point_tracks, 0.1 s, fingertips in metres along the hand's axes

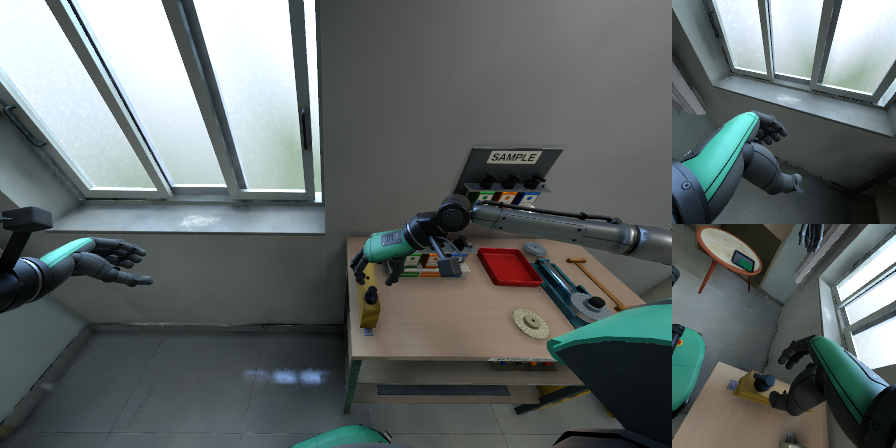R 89 124 505, -2 76 65, -99 -12 12, 44, tips 15 18 124, 24 76 125, 6 76 125, -10 40 65, -21 39 59. L -375 82 428, 41 38 83, 66 50 -56, 64, tips 15 -7 124, 21 -86 125, 4 -86 126, -12 -87 121, -28 -89 109. Base. Camera 599, 1 -76 -65
0: (383.1, 240.6, 0.427)
1: (389.0, 280.3, 0.501)
2: (360.5, 276.0, 0.509)
3 thumb: (0.015, 0.018, 0.124)
4 index: (0.024, 0.076, 0.125)
5 middle: (0.006, 0.076, 0.125)
6 ring: (-0.010, 0.040, 0.065)
7 little: (-0.021, 0.039, 0.059)
10: (45.4, 247.9, 0.328)
11: (142.8, 279.9, 0.404)
12: (135.2, 253.0, 0.451)
13 thumb: (0.015, -0.007, 0.124)
14 index: (0.021, -0.086, 0.125)
15 middle: (0.004, -0.086, 0.126)
16 ring: (-0.012, -0.087, 0.121)
17 little: (-0.028, -0.089, 0.109)
base: (0.000, 0.000, 0.000)

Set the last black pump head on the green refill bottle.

0: (380.6, 250.9, 0.444)
1: (386.7, 287.7, 0.519)
2: (359.0, 283.8, 0.526)
3 thumb: (0.015, 0.017, 0.124)
4 index: (0.024, 0.077, 0.125)
10: (45.3, 247.9, 0.328)
11: (142.7, 279.9, 0.404)
12: (135.1, 253.0, 0.451)
16 ring: (-0.012, -0.086, 0.121)
17 little: (-0.027, -0.089, 0.110)
